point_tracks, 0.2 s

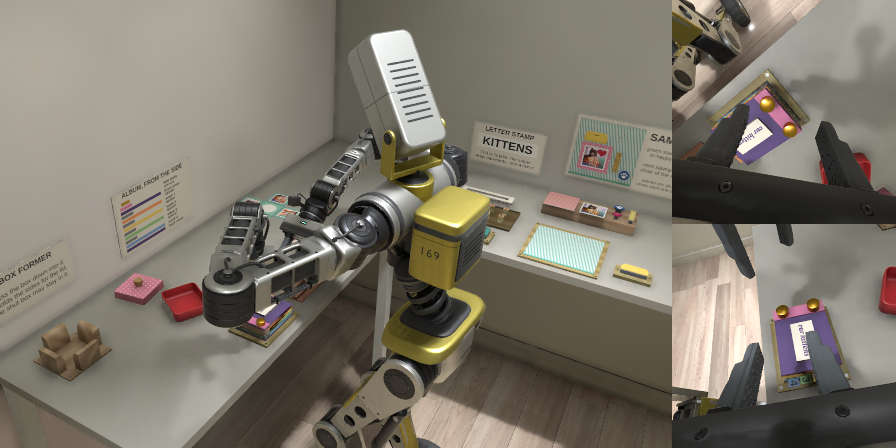R -120 98 1529, -43 84 -33, -86 -28 42, 41. L -192 164 1415, -3 86 51, -99 5 -14, 64. Base. Camera 1007, 3 -86 -50
0: (307.7, 221.7, 1.568)
1: (296.5, 266.5, 1.516)
2: (275.9, 258.9, 1.542)
10: (248.3, 250.8, 1.354)
11: (232.0, 296.3, 1.409)
12: (269.0, 293.8, 1.421)
base: (0.000, 0.000, 0.000)

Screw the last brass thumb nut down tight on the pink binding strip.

0: (318.6, 217.9, 1.580)
1: (314.9, 264.7, 1.519)
2: (280.6, 252.5, 1.562)
10: (239.8, 256.9, 1.331)
11: (214.8, 306.3, 1.374)
12: (269.5, 296.9, 1.409)
